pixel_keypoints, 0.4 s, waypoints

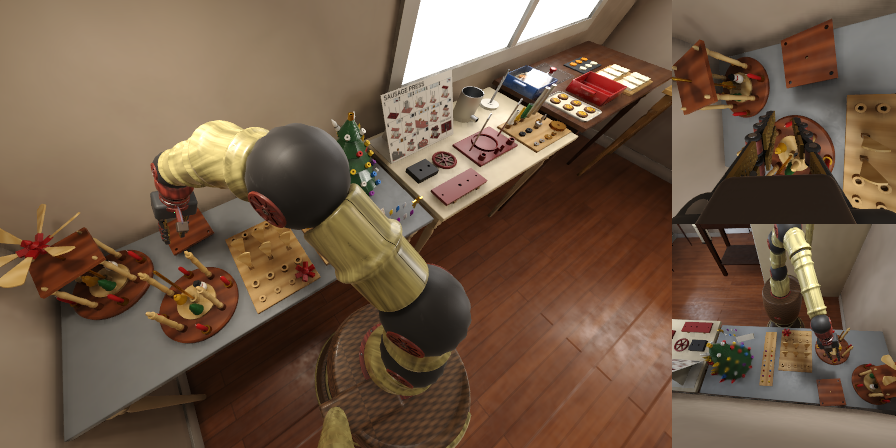R -480 28 727, -48 53 70, 74 -19 64, 27. Base. Camera 1590, 0 -54 -84

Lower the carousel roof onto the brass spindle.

R378453758354486684367488687 B500500500
